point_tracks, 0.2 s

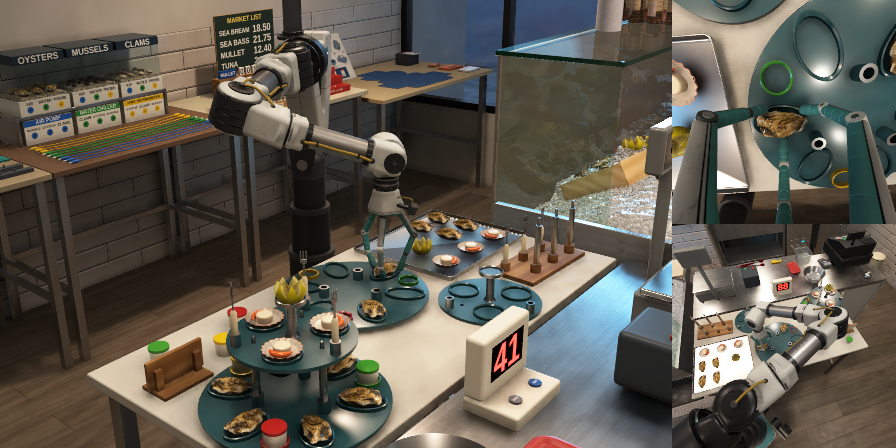R 121 106 1909, 2 94 35, -97 11 -23, 57, tips 0 -35 200, 28 17 199, -32 19 200. Base. Camera 820, -2 -93 -36
0: (385.0, 220.4, 1.867)
1: (400.3, 265.1, 1.918)
2: (369.7, 269.2, 1.900)
3: (0.000, -0.035, 0.200)
4: (0.028, 0.017, 0.199)
5: (-0.032, 0.019, 0.200)
base: (0.000, 0.000, 0.000)

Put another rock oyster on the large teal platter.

0: (385.1, 220.4, 1.866)
1: (400.4, 265.1, 1.918)
2: (369.8, 269.2, 1.900)
4: (0.028, 0.016, 0.199)
